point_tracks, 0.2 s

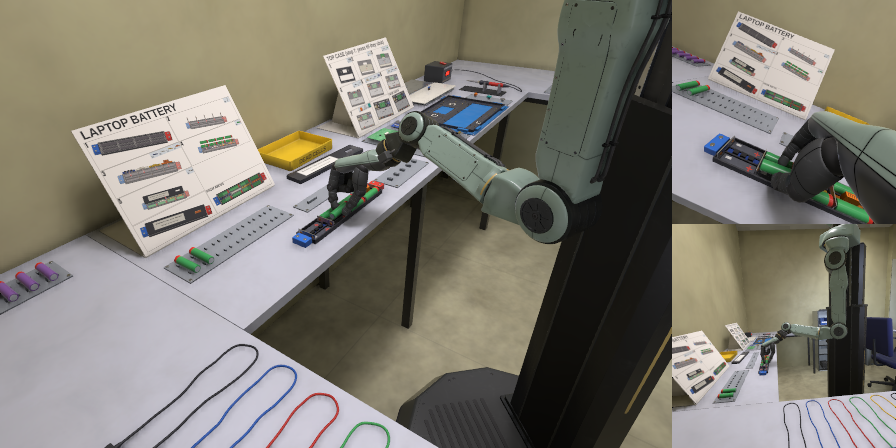R 13 -44 1061, -25 89 39, -78 -43 46, 4, tips 20 40 149, 21 73 150, 9 54 77, -13 51 68. Base. Camera 1334, -2 -84 -54
0: (353.6, 158.4, 1.015)
1: (344.1, 206.8, 1.056)
2: (336.4, 202.8, 1.067)
3: (0.020, 0.040, 0.149)
4: (0.021, 0.073, 0.150)
5: (0.009, 0.054, 0.077)
6: (-0.013, 0.051, 0.068)
base: (0.000, 0.000, 0.000)

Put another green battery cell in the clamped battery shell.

0: (352.9, 159.7, 1.018)
1: (343.3, 207.8, 1.059)
2: (336.8, 204.6, 1.069)
3: (0.021, 0.047, 0.147)
4: (0.022, 0.067, 0.148)
6: (-0.014, 0.051, 0.069)
